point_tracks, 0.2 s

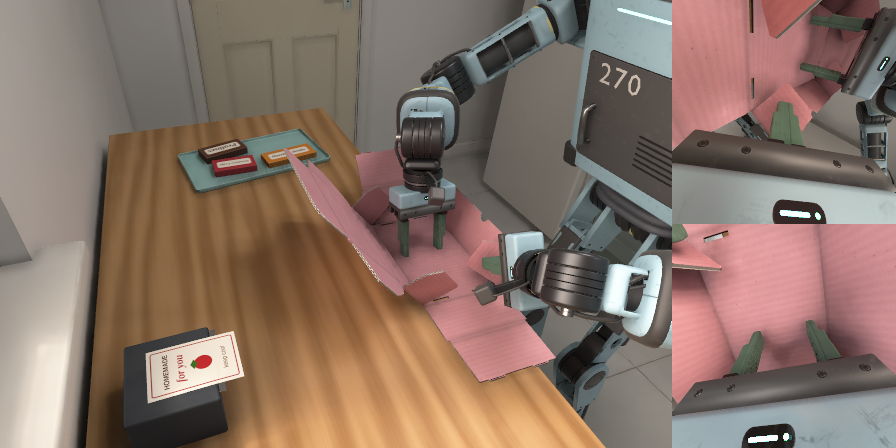R 162 41 880, 6 91 42, -94 19 -27, 60. L 263 67 789, -17 -2 98, -10 -99 -3, 0. Base. Camera 1434, 1 -80 -60
0: (421.4, 185.2, 0.830)
1: (438.9, 240.5, 0.891)
2: (401.3, 249.0, 0.869)
10: (531.4, 270.8, 0.671)
11: (489.1, 256.6, 0.788)
12: (490.2, 268.3, 0.789)
base: (0.000, 0.000, 0.000)

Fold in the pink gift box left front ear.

0: (420.7, 190.3, 0.837)
1: (438.0, 244.9, 0.898)
2: (400.7, 253.4, 0.876)
10: (550.4, 288.7, 0.635)
11: (496.6, 276.9, 0.750)
12: (498.2, 289.5, 0.750)
